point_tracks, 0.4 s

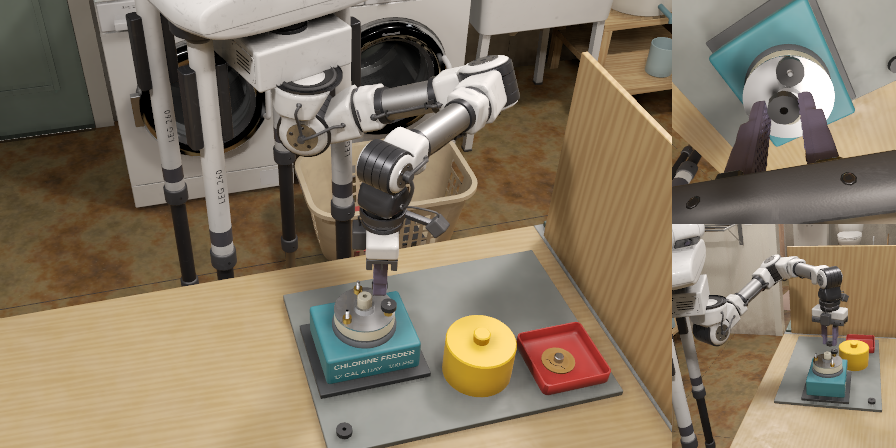R 70 90 1323, 0 77 64, -4 64 -77, 24. Base. Camera 1110, 0 -76 -65
0: (381.5, 221.6, 1.247)
1: (378.7, 270.1, 1.340)
2: (378.9, 289.5, 1.306)
base: (0.000, 0.000, 0.000)

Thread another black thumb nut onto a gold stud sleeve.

0: (359.8, 211.8, 1.284)
1: (353.6, 263.1, 1.372)
2: (362.3, 274.1, 1.352)
